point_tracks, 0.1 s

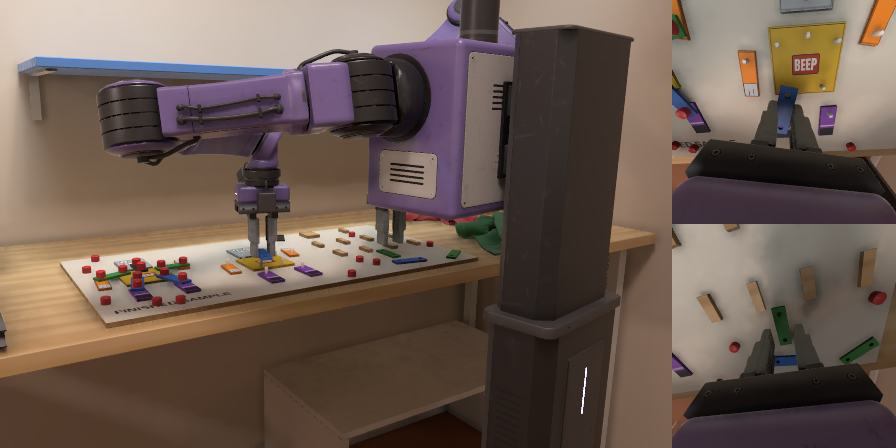R 116 30 1274, -2 98 19, 86 -8 50, 30. L -138 48 1124, -1 98 20, 94 -5 32, 21. Base. Camera 321, 1 -98 -19
0: (391.3, 181.0, 1.251)
1: (379.6, 238.0, 1.261)
2: (398.7, 235.9, 1.286)
10: (261.0, 185.1, 1.101)
11: (272.3, 247.7, 1.131)
12: (251.0, 249.1, 1.118)
base: (0.000, 0.000, 0.000)

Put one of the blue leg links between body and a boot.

10: (261.8, 188.4, 1.102)
11: (267.8, 251.3, 1.128)
12: (257.3, 252.0, 1.122)
